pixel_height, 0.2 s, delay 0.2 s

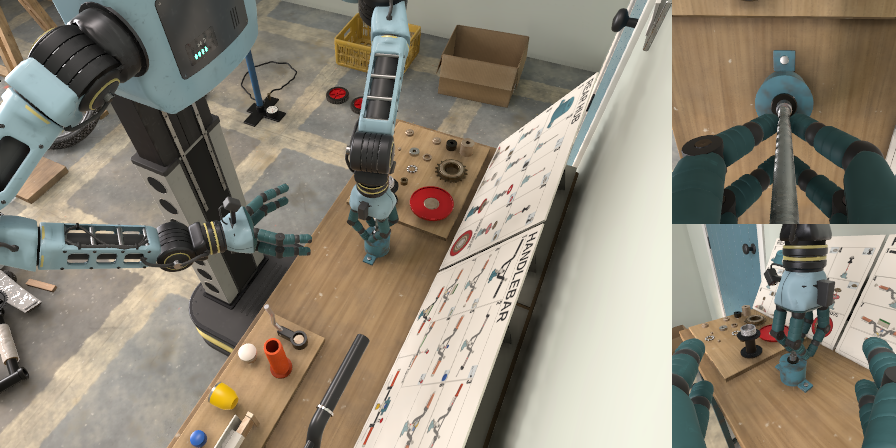R -131 731 570, 91 17 37, 37 1 -93, 112, tips 19 -66 131, 19 66 131, -19 66 131, -19 -66 131. L 23 815 599, 0 100 0, 88 0 -48, 5, tips 19 11 132, 19 -11 132, -19 -6 131, -19 6 130. Base. Camera 905, -5 80 60, 100 7 0

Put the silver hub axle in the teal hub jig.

R292218173t500500500i500500500m500500500r500500500 L372229090500500500605t500555500i500447501m500441501r500559501 B500500500
